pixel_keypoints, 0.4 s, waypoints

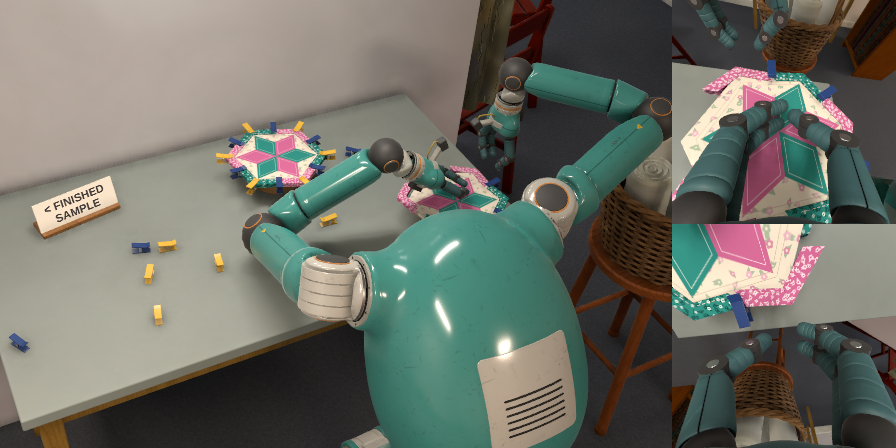R 364 -151 2115, -8 71 70, -42 -66 62, 27, tips 0 -22 145, 12 22 147, -12 22 147. L 272 -79 2020, 73 26 64, 45 52 -73, 1, tips 0 13 145, 12 -4 146, -12 -7 147. Base. Camera 2182, 5 -74 -67

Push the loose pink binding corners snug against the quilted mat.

R650336517650406516633390514t500500500i500500500m500499500 L586421500624447501621443499t500496500i500499500m500499500
